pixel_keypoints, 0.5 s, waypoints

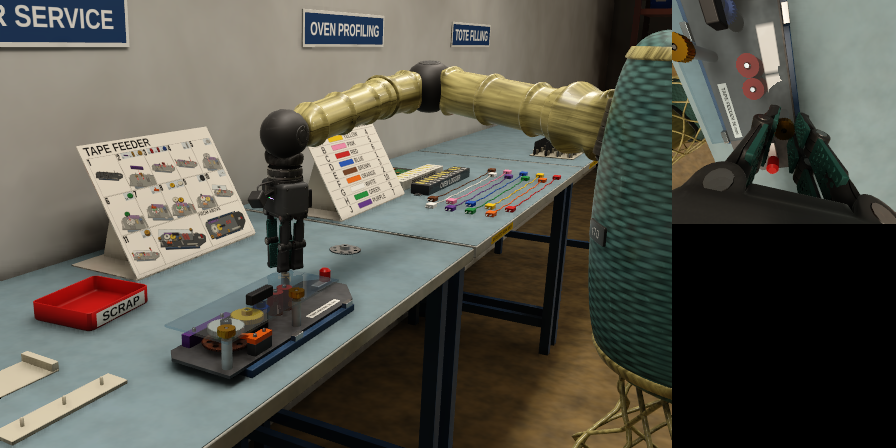R -94 64 1299, -1 97 26, -57 -22 79, 22. Base. Camera 488, 2 -97 -25

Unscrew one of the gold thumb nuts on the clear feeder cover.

R448456500448557493449545506 B500500500
